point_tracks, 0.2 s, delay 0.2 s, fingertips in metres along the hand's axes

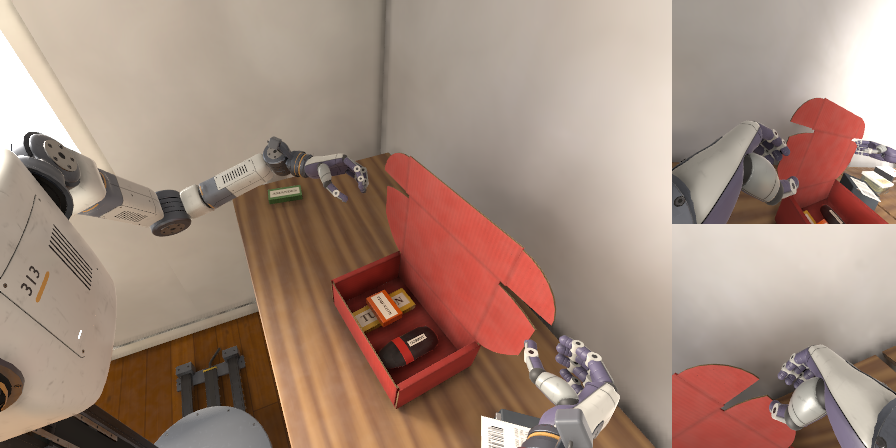R 305 176 500, 1 -47 88, 100 -4 -3, 32, tips 15 23 124, 21 70 125, 4 71 126, -12 71 122, -27 73 109. L 37 -77 812, 50 79 -36, -83 56 6, 32, tips 15 -23 124, 21 -70 125, 4 -71 125, -12 -71 122, -28 -73 109. Camera 735, -6 -72 -69
0: (605.4, 429.8, 0.394)
1: (530.1, 347.3, 0.501)
2: (567.5, 346.1, 0.499)
3 thumb: (0.015, 0.023, 0.124)
4 index: (0.021, 0.070, 0.125)
5 middle: (0.004, 0.071, 0.126)
6 ring: (-0.012, 0.071, 0.122)
7 little: (-0.027, 0.073, 0.109)
10: (325.5, 152.8, 0.854)
11: (341.8, 196.2, 0.813)
12: (360.5, 183.6, 0.810)
13 thumb: (0.015, -0.023, 0.124)
14 index: (0.021, -0.070, 0.125)
15 middle: (0.004, -0.071, 0.125)
16 ring: (-0.012, -0.071, 0.122)
17 little: (-0.028, -0.073, 0.109)

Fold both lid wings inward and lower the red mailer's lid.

0: (603.5, 427.3, 0.396)
1: (528.9, 345.6, 0.503)
2: (566.2, 344.4, 0.501)
3 thumb: (0.015, 0.022, 0.124)
5 middle: (0.004, 0.070, 0.126)
10: (330.2, 151.7, 0.856)
11: (353.4, 190.4, 0.808)
12: (370.7, 177.9, 0.820)
17 little: (-0.028, -0.073, 0.110)
